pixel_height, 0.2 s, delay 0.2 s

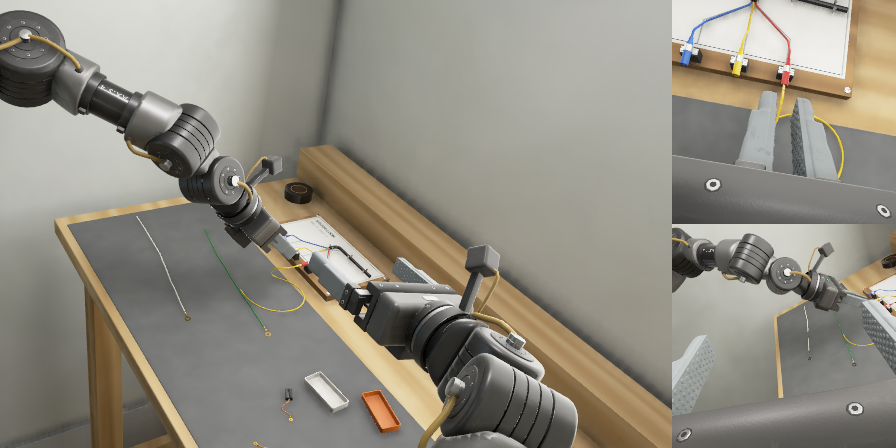R 93 444 662, -51 7 86, 83 27 48, 110. L 8 666 1025, 57 73 37, 54 0 -84, 13. Camera 738, 7 51 86, 99 -14 0

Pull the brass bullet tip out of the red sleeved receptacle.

R363267294 L297256048500498500500
